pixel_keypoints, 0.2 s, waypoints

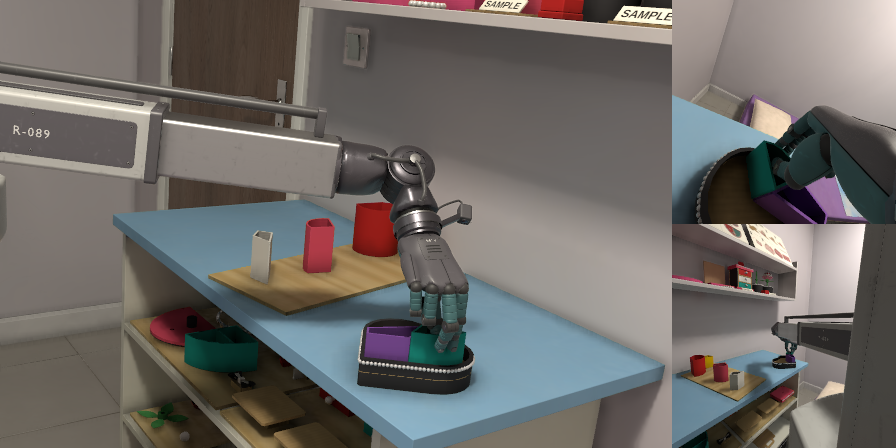R 139 150 1062, -3 98 17, 30 18 -94, 9, tips 15 36 121, 23 61 122, 7 60 122, -8 29 70, -18 31 61. Base. Camera 490, 8 -96 -27

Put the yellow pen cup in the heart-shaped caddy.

R610524497600653499610664495t500499501i500500500m500502501r500501503l500501505 B500500500
